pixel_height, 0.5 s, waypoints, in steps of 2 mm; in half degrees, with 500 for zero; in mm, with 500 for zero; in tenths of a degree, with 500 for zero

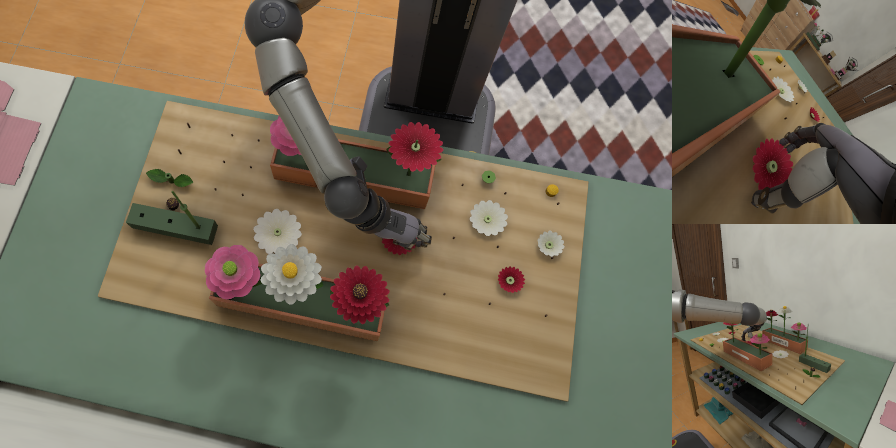R 102 1051 336, 1 100 0, 98 -1 -22, 63, tips 13 2 105, 20 77 105, 5 78 105, -9 34 53. Base. Camera 1859, -1 95 32, 100 1 0

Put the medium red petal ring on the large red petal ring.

R401224433500506500484t500505500i500496500m500498500r500501498
